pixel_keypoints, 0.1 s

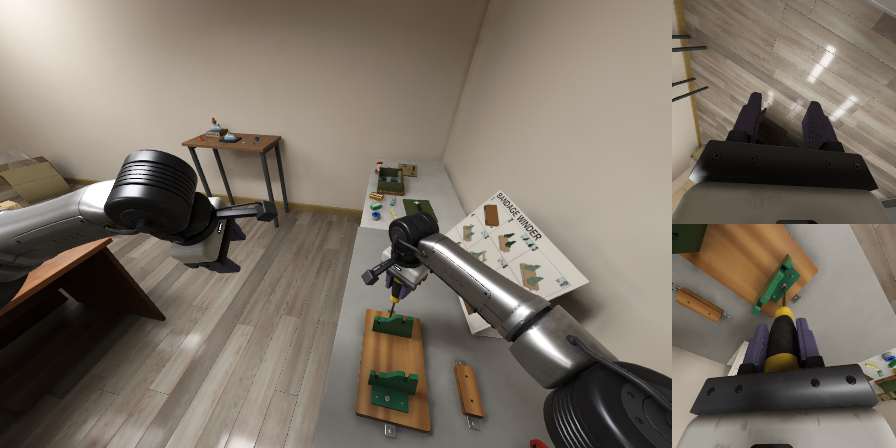R 156 155 556, 0 80 60, -65 -46 61, 31. L -192 50 408, 8 49 87, 4 87 -49, 52. Base. Head 29 37. Camera 654, 0 -80 -60

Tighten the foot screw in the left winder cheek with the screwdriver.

R570541506565597522558589488 B500500500
